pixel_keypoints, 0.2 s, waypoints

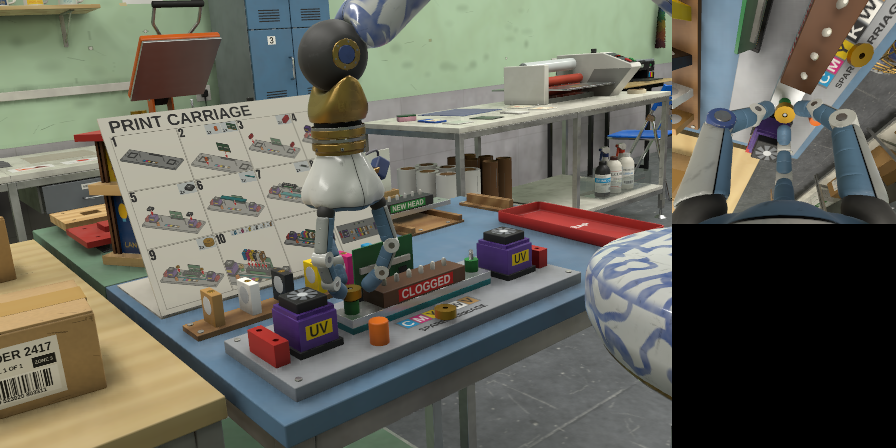R 15 65 751, 7 97 24, 48 17 -86, 27, tips 0 -21 146, 19 11 147, -19 11 146. Base. Camera 304, -8 -97 -24

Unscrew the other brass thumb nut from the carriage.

R505426497511569504513590491t500499500i500500500m499500501 B501500501
